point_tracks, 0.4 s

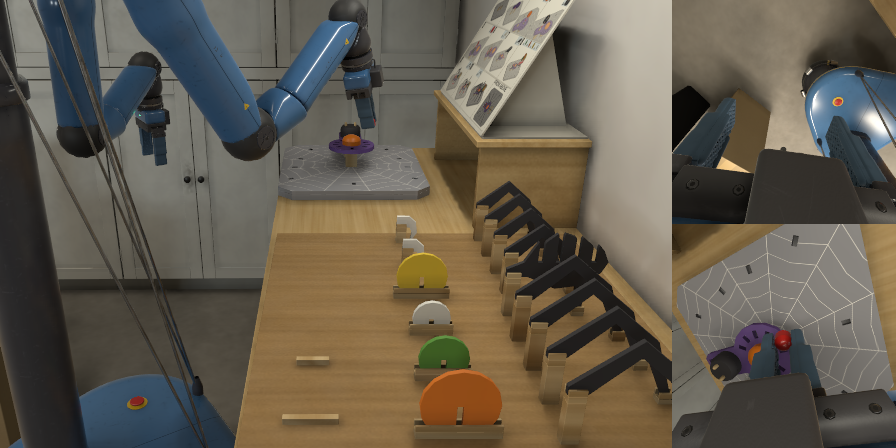R 69 -222 1383, 20 80 57, -17 60 -78, 16. L -468 -177 1670, -1 92 39, 54 33 -77, 94. Base. Camera 470, 1 -92 -38
0: (356.8, 66.4, 1.315)
1: (368.3, 115.0, 1.397)
2: (366.1, 123.0, 1.369)
10: (148.2, 108.1, 1.623)
11: (160.5, 159.9, 1.626)
12: (146.1, 148.9, 1.714)
base: (0.000, 0.000, 0.000)

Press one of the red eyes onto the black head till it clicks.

0: (354.5, 55.9, 1.426)
1: (356.6, 107.6, 1.488)
2: (356.4, 110.2, 1.471)
10: (148.2, 108.0, 1.623)
11: (160.6, 159.8, 1.626)
12: (146.1, 148.8, 1.714)
